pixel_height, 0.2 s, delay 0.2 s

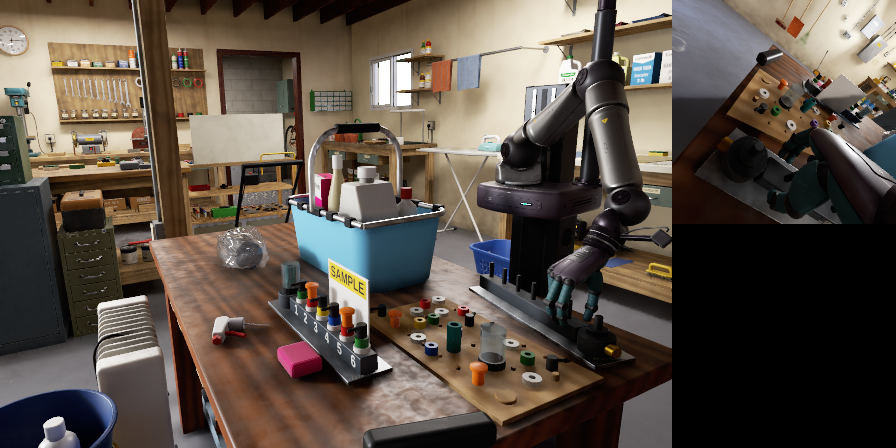R 451 384 812, 0 100 -1, -97 -1 -26, 46, tips 15 16 125, 23 77 126, 6 77 125, -10 40 68, -21 38 59. Base. Camera 435, -1 22 97, 100 3 0

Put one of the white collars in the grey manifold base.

R575281123500496500501t500500500i500500500m500500500r500500498l500500500 B500500500
